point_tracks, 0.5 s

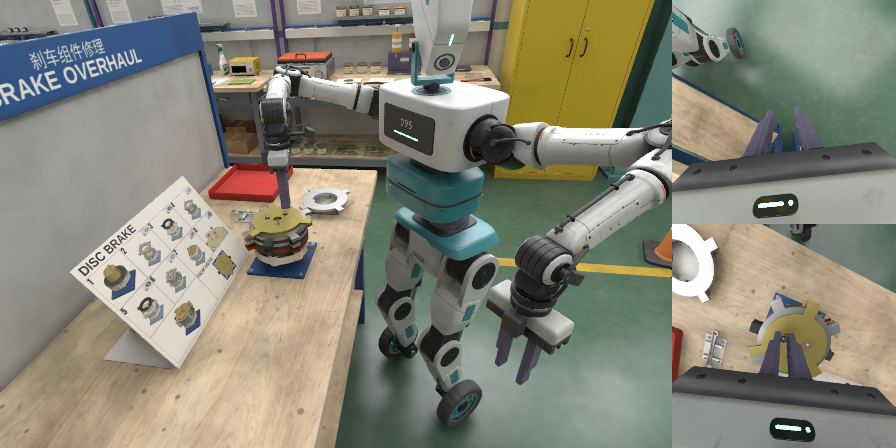R -143 -61 1089, 4 84 53, 6 53 -85, 12. L 334 272 728, 6 84 54, 50 44 -74, 36. Base. Camera 707, -6 -84 -54
0: (279.5, 162.0, 1.025)
1: (284.9, 198.6, 1.102)
2: (284.3, 204.1, 1.075)
10: (523.7, 322.1, 0.664)
11: (523.9, 377.4, 0.707)
12: (498.9, 356.2, 0.749)
base: (0.000, 0.000, 0.000)

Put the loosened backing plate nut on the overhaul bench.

0: (296.6, 153.2, 1.142)
1: (303.5, 188.2, 1.210)
2: (297.6, 189.9, 1.203)
10: (523.6, 322.0, 0.664)
11: (523.8, 377.3, 0.707)
12: (498.9, 356.1, 0.749)
